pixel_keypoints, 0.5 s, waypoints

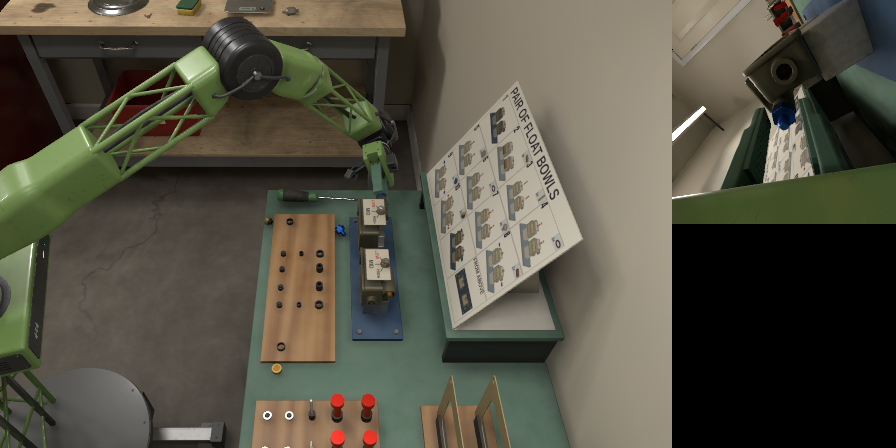R 103 -57 1225, 0 74 -67, 34 63 70, 32. Base. Camera 1866, 1 -67 -75

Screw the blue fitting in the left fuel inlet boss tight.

R541409500550450501538472499 B500500500
